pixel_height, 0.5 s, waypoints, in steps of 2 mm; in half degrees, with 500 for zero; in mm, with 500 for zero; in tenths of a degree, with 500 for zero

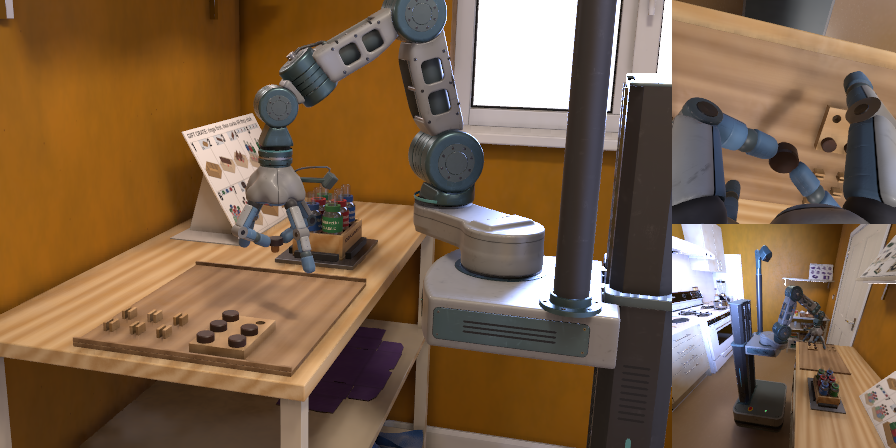R -104 410 1409, -1 100 -1, -77 -1 -64, 24, tips 0 -21 126, 98 0 156, 0 21 126, -98 0 155. Base. Camera 1331, 0 25 97, 100 -1 0

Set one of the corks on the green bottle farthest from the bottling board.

R289215479501502499486t500503498i500500499m500497497r501500501 B500500500
